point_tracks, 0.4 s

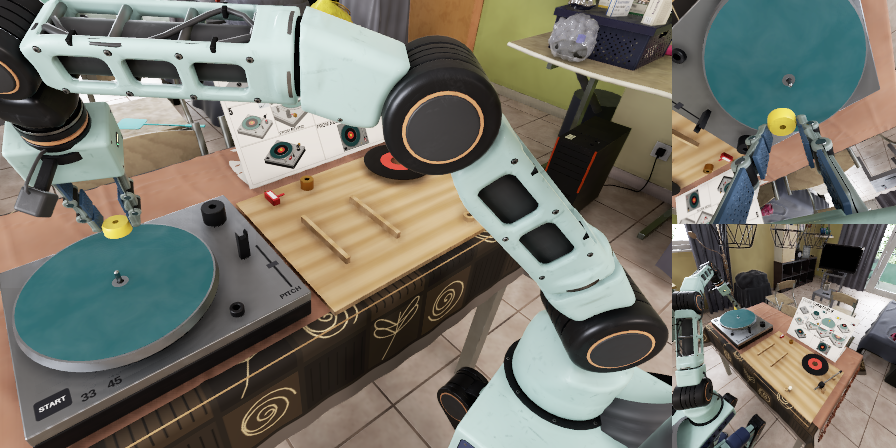R -305 -13 584, -14 47 87, -96 16 -24, 35. Base. Camera 583, 2 -78 -63
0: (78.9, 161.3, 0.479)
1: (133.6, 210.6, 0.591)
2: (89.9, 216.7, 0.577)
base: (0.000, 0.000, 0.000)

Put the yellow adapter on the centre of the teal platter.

0: (67.5, 187.1, 0.489)
1: (107.8, 230.9, 0.597)
2: (92.1, 234.0, 0.591)
